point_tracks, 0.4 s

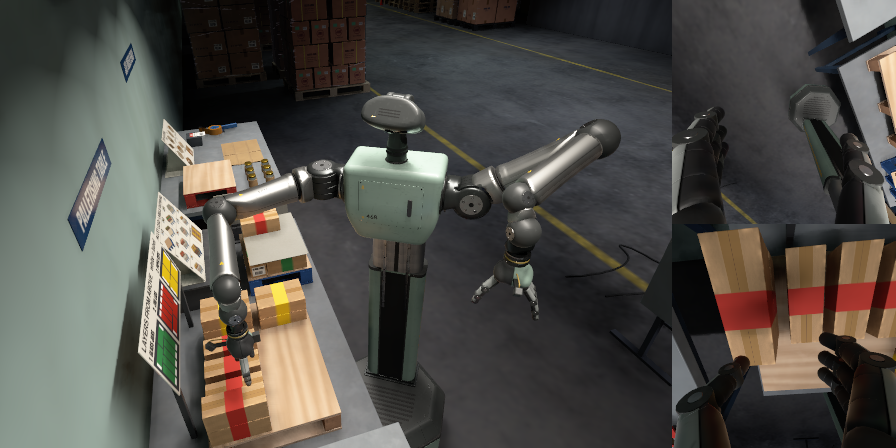R -271 432 1282, 4 84 55, -28 -51 81, 79, tips 0 -49 145, 23 48 147, 0 47 147, -23 47 147. L 450 212 1131, 3 83 55, -95 -14 26, 126, tips 0 76 145, 23 -74 147, 0 -74 147, -23 -74 147. Base. Camera 1364, -3 -84 -55
0: (238.8, 338.9, 1.217)
1: (247.1, 379.6, 1.242)
2: (243.4, 353.8, 1.322)
3: (0.000, -0.049, 0.145)
4: (0.023, 0.048, 0.147)
5: (0.000, 0.047, 0.147)
6: (-0.023, 0.047, 0.147)
10: (513.0, 267.7, 1.065)
11: (475.5, 297.7, 1.150)
12: (533.7, 307.9, 1.111)
13: (0.000, 0.076, 0.145)
14: (0.023, -0.074, 0.147)
15: (0.000, -0.074, 0.147)
16: (-0.023, -0.074, 0.147)
base: (0.000, 0.000, 0.000)

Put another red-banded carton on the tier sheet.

0: (223.4, 356.6, 1.180)
1: (232.2, 398.1, 1.206)
2: (229.5, 370.4, 1.285)
3: (0.000, -0.050, 0.145)
5: (0.000, 0.048, 0.147)
6: (-0.023, 0.048, 0.147)
10: (513.2, 268.2, 1.064)
11: (475.7, 298.2, 1.149)
12: (533.9, 308.5, 1.110)
